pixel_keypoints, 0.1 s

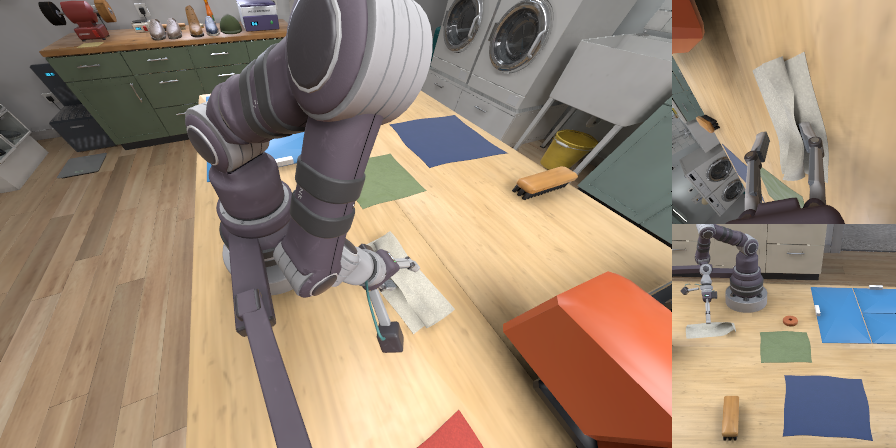R 108 87 381, 58 26 77, -68 68 29, 40. Camera 382, 0 -64 -77

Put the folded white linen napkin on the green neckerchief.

R541550482576561509548591488
